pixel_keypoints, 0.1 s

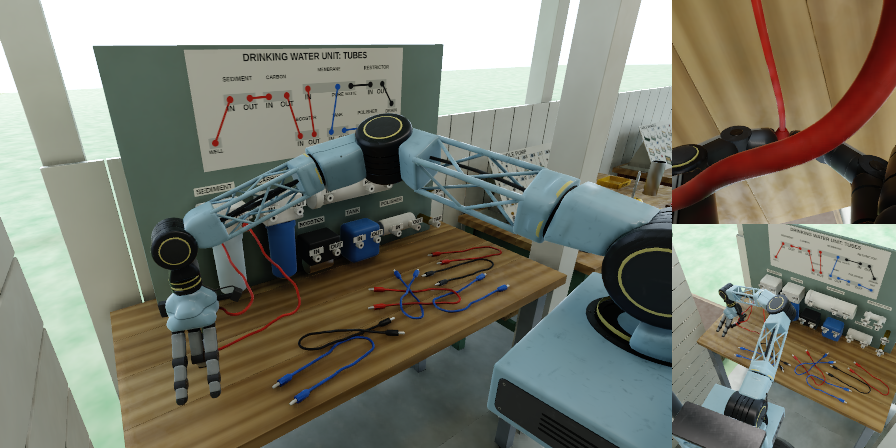R -283 289 839, 10 91 40, 17 38 -91, 8, tips 0 -18 157, 30 119 162, 0 13 159, -30 124 157. Base. Camera 636, -3 -92 -39

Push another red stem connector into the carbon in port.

R359627501373687497371697506t500511494i500500500m500481488r500502498
